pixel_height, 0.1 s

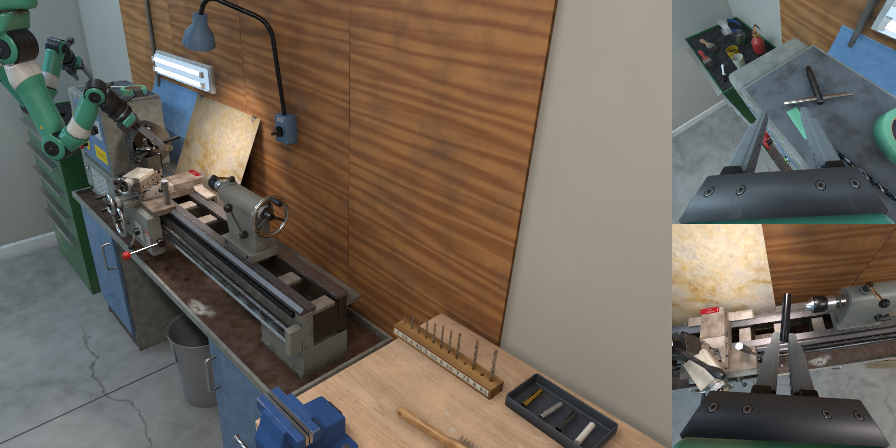R -579 557 1691, 54 76 36, 46 9 -89, 11. L -1080 481 2346, -3 64 77, 100 -2 6, 48. Base. Camera 919, 0 45 89, 100 0 0

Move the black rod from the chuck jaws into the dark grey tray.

R149143371508529501489 L083076439500500500500
